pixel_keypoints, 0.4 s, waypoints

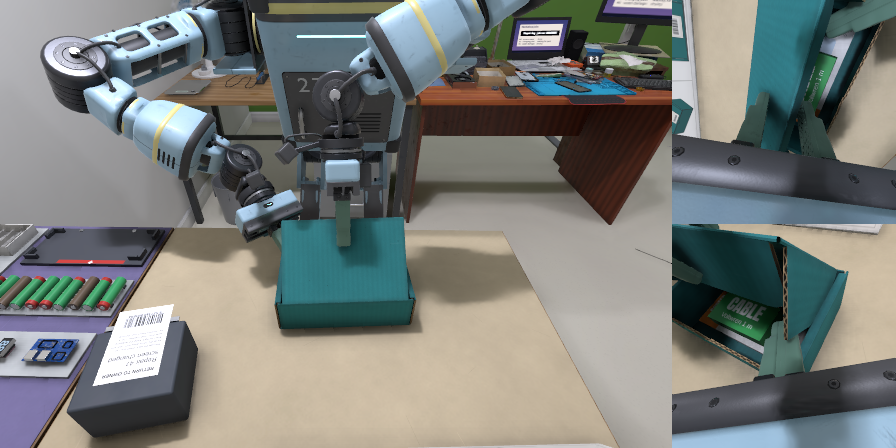R -70 63 614, 54 81 -24, -79 38 -48, 0. L 11 17 562, 3 97 26, -2 -26 97, 31. Base. Camera 1293, -1 -79 -62

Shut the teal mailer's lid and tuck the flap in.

R409441515446516517434524514 L504406501505513495507525503 B500500500
